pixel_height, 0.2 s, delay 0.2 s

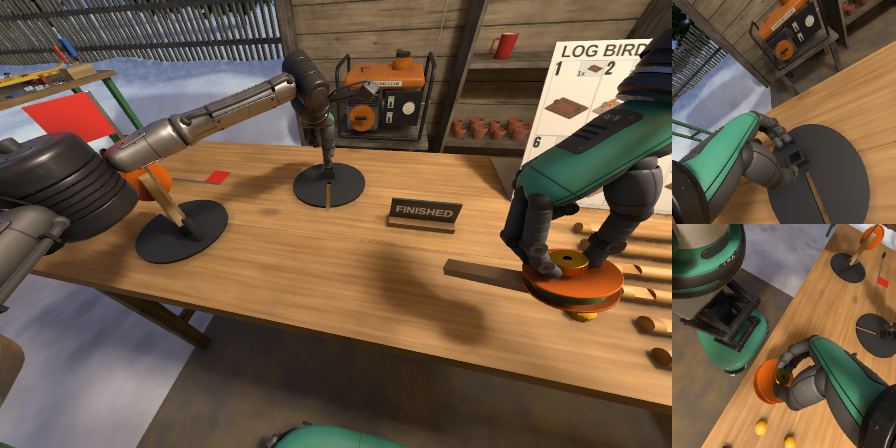R 223 199 130, 30 90 -33, -93 35 14, 18, tips 14 31 123, 24 64 125, 6 64 124, -10 43 56, -22 42 51. L -36 288 510, 0 100 0, 0 0 -100, 37, tips 15 -21 124, 23 -73 125, 6 -73 125, -10 -40 66, -21 -39 60. Base. Head 11 30. Camera 355, -4 72 69, 100 6 0

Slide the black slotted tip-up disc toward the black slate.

R551208195472560484485t503523492i498486495m499490496r500500500l500500501 L327156066500500500501t499500499i500500500m500500500l500500500 B500500500 E499500
